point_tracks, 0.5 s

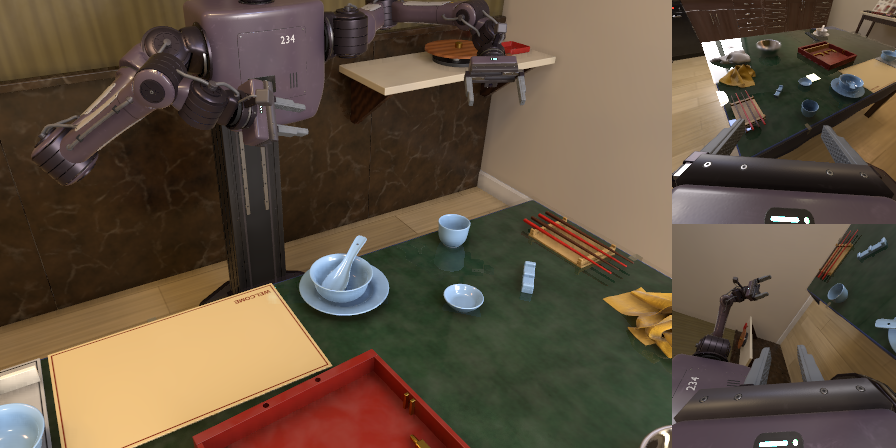R -71 -201 1071, 73 0 68, 12 98 -12, 37. L 386 -300 1332, -4 88 -47, -100 0 8, 110. Base. Camera 695, 0 -85 -53
0: (245.9, 110.6, 0.989)
1: (296.5, 104.7, 1.074)
2: (299.8, 133.4, 1.067)
10: (490.8, 61.3, 1.389)
11: (468.0, 98.6, 1.337)
12: (523.1, 97.9, 1.327)
base: (0.000, 0.000, 0.000)

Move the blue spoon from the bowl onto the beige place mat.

0: (259.7, 117.0, 0.995)
1: (312.8, 121.8, 1.077)
2: (305.7, 150.5, 1.077)
10: (490.8, 61.1, 1.389)
11: (468.0, 98.5, 1.337)
12: (523.1, 97.7, 1.327)
